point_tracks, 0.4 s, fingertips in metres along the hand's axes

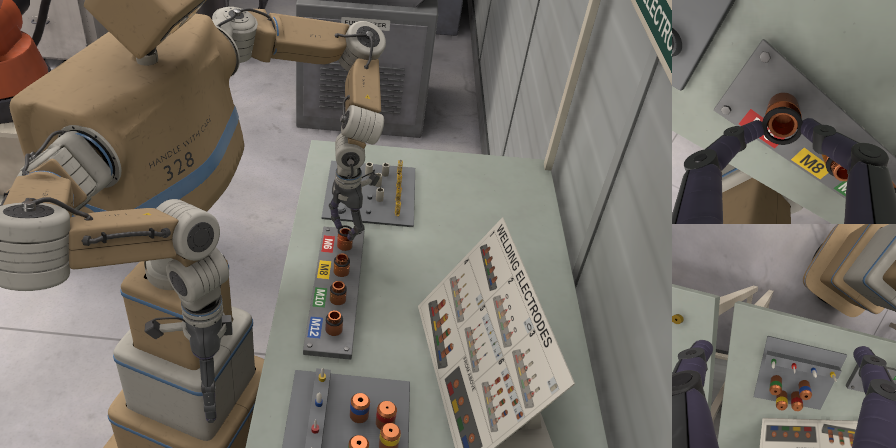R -202 244 1180, -3 75 66, -12 -66 74, 126, tips 0 -74 146, 0 74 147. L 22 14 1759, -4 75 66, 60 55 -58, 31, tips 0 23 146, 0 -25 146. Base. Camera 1245, 4 -75 -66
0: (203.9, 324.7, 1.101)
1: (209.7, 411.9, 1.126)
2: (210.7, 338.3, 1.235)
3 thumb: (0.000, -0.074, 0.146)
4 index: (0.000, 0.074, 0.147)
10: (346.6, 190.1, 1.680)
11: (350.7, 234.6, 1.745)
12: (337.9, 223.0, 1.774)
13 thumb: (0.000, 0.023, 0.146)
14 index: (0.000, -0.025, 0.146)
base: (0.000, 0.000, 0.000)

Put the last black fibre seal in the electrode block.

0: (203.8, 324.7, 1.101)
1: (209.6, 411.9, 1.126)
2: (210.6, 338.4, 1.235)
10: (346.5, 191.9, 1.683)
11: (348.7, 234.6, 1.752)
12: (339.8, 226.5, 1.773)
13 thumb: (0.000, 0.007, 0.140)
14 index: (0.000, -0.002, 0.138)
